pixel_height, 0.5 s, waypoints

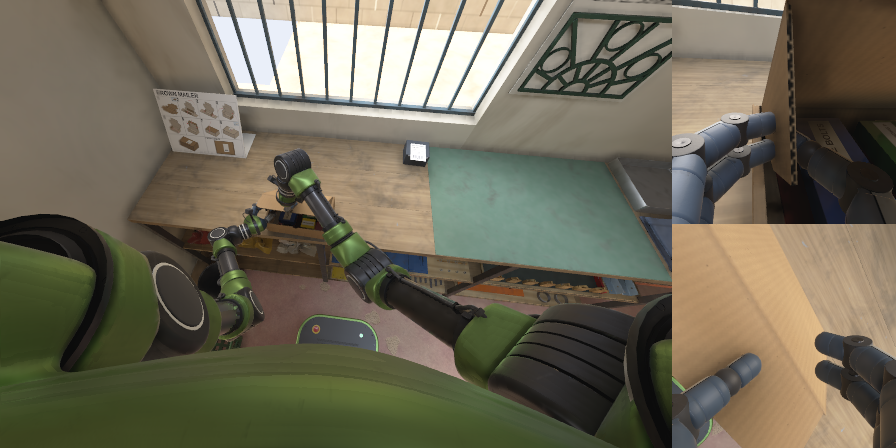R -134 675 464, 7 88 47, 54 -43 72, 38, tips 0 -25 144, 12 30 146, -12 30 147. L -277 799 513, 33 20 92, 94 -2 -34, 0, tips 0 3 143, 12 -13 143, -12 -12 145. Base. Camera 925, 0 88 47, 100 0 0

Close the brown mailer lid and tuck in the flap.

R298199205485455480512t500488502i500501500m500500499 L269203130501501501500t500484491i500515494m500512495 B499500500
